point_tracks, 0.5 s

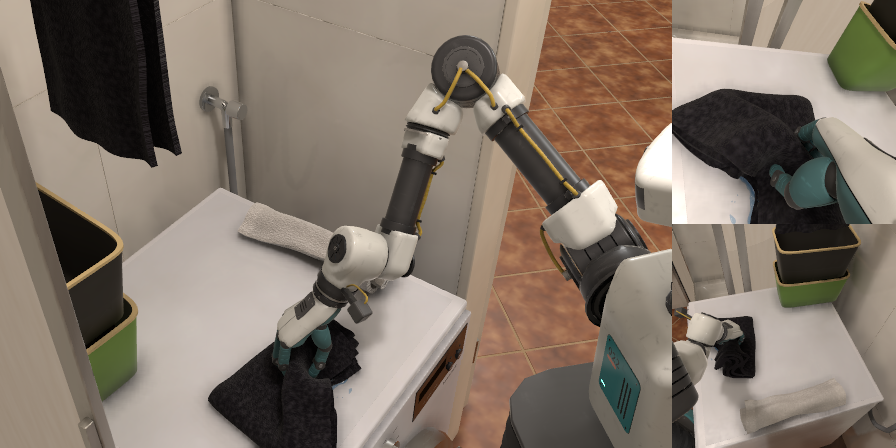R -39 233 1239, 16 81 56, -97 23 -7, 12, tips 24 48 119, 20 77 125, 4 72 125, -13 70 122, -28 71 109. Camera 1029, 1 -76 -65
0: (297.0, 312.4, 1.171)
1: (320.2, 365.7, 1.240)
2: (301.1, 370.5, 1.238)
3: (0.024, 0.048, 0.119)
4: (0.020, 0.077, 0.125)
5: (0.004, 0.072, 0.125)
6: (-0.013, 0.070, 0.122)
7: (-0.028, 0.071, 0.109)

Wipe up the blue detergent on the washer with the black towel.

0: (283.1, 294.8, 1.200)
1: (302.8, 348.9, 1.268)
2: (290.9, 351.8, 1.266)
3: (0.020, 0.066, 0.109)
4: (0.021, 0.059, 0.121)
5: (0.005, 0.061, 0.122)
6: (-0.013, 0.070, 0.121)
7: (-0.028, 0.072, 0.109)
